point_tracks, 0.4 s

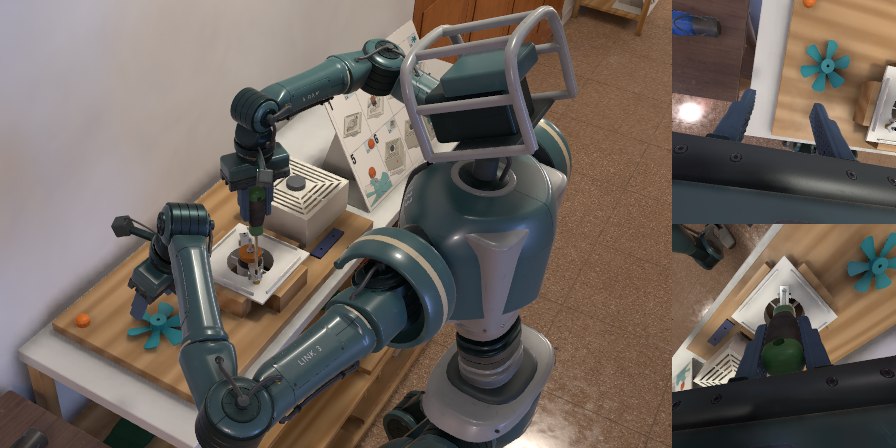R -143 -24 1555, -5 77 63, -88 27 -39, 31. L -293 120 1395, -37 57 73, 53 -52 67, 60. Base. Camera 1220, 6 -77 -63
0: (254.0, 153.8, 1.479)
1: (267.8, 205.6, 1.565)
2: (241.4, 213.1, 1.545)
10: (168.8, 257.3, 1.307)
11: (167.9, 284.2, 1.422)
12: (134.5, 313.1, 1.368)
base: (0.000, 0.000, 0.000)

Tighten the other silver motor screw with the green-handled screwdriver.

0: (255.4, 155.9, 1.482)
1: (266.6, 215.2, 1.551)
2: (244.4, 207.7, 1.564)
10: (168.6, 257.4, 1.307)
11: (167.8, 284.3, 1.422)
12: (134.3, 313.2, 1.368)
